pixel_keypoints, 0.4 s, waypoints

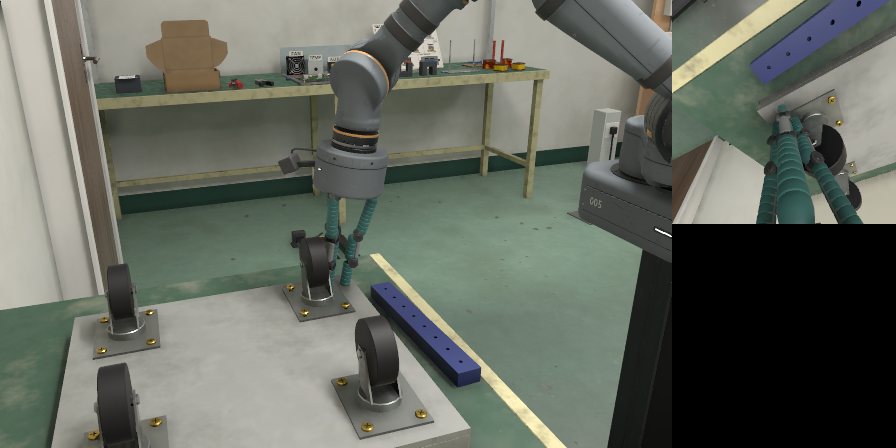R -2 78 885, -14 93 35, 51 37 -78, 20. Base. Camera 1215, -2 -93 -36

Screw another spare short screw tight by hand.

R509461512487567501510581508 B500500500
